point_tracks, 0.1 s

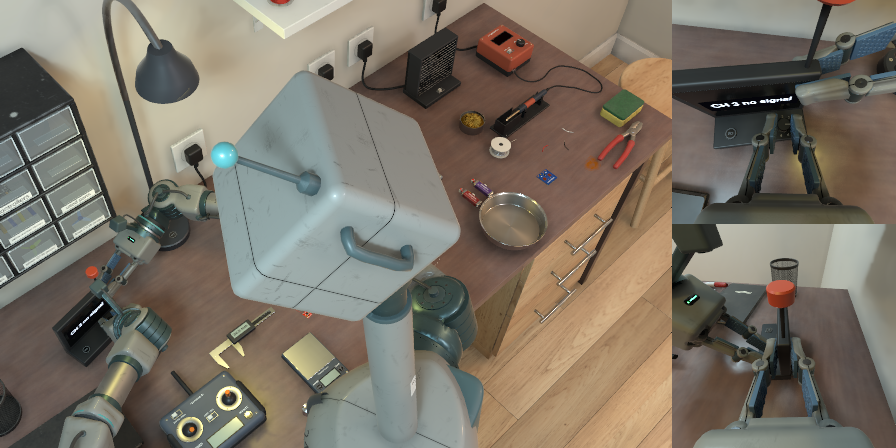R -459 128 1501, -55 82 -18, -81 -48 33, 16. L -446 190 1508, -53 1 85, 69 -58 44, 17. Base. Camera 1371, 1 -60 -80
0: (139.2, 238.3, 1.522)
1: (109.4, 292.5, 1.495)
2: (96.7, 283.4, 1.507)
10: (128.9, 325.0, 1.407)
11: (118.2, 312.8, 1.516)
12: (103.1, 324.7, 1.500)
base: (0.000, 0.000, 0.000)

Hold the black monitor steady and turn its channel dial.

0: (139.4, 238.2, 1.523)
1: (108.5, 291.7, 1.496)
2: (97.8, 284.0, 1.506)
10: (128.9, 325.2, 1.406)
11: (121.4, 310.7, 1.519)
12: (100.0, 327.4, 1.496)
